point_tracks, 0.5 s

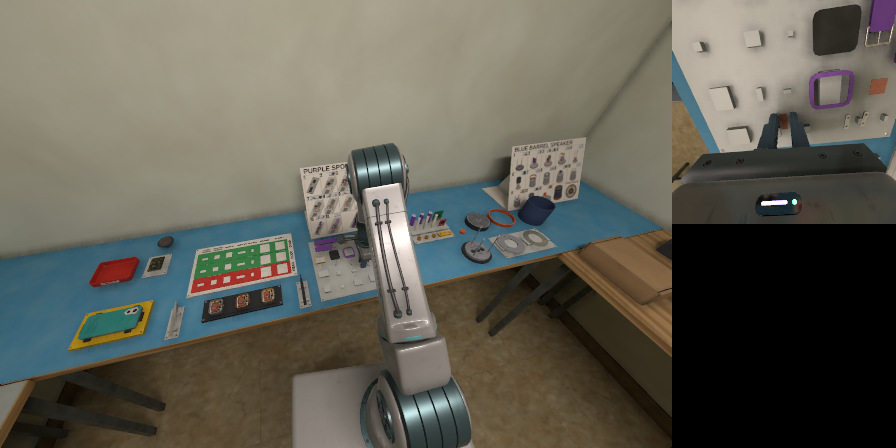R 102 149 934, 0 71 70, -21 -69 70, 16. Base. Camera 771, 0 -72 -70
0: (364.1, 241.0, 0.850)
1: (362.6, 265.2, 0.921)
2: (360.0, 257.7, 0.946)
base: (0.000, 0.000, 0.000)

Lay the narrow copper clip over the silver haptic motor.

0: (364.0, 241.3, 0.851)
1: (362.5, 265.2, 0.923)
2: (359.9, 258.2, 0.947)
